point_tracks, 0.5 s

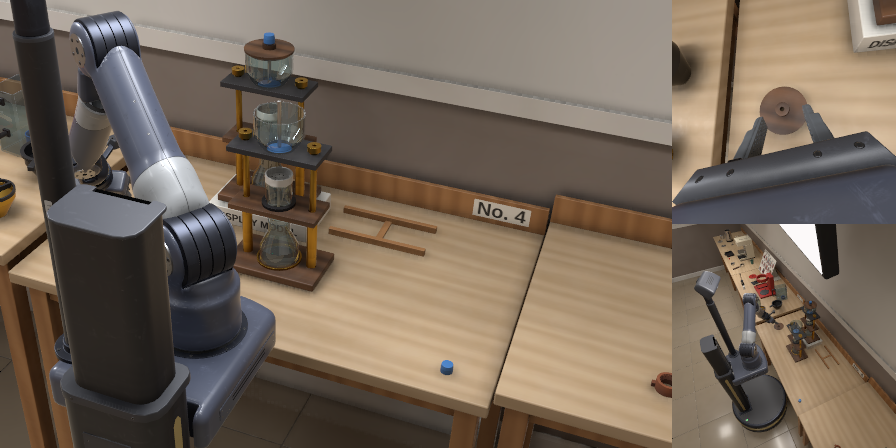R -486 -51 1937, 5 35 93, 99 9 -9, 54. Base. Camera 1878, 4 -84 -55
0: (97.1, 177.7, 1.825)
1: (97.3, 198.1, 1.940)
2: (130.0, 201.1, 1.934)
base: (0.000, 0.000, 0.000)

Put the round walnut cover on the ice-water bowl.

0: (96.2, 193.1, 1.853)
1: (95.9, 211.7, 1.969)
2: (128.2, 214.7, 1.963)
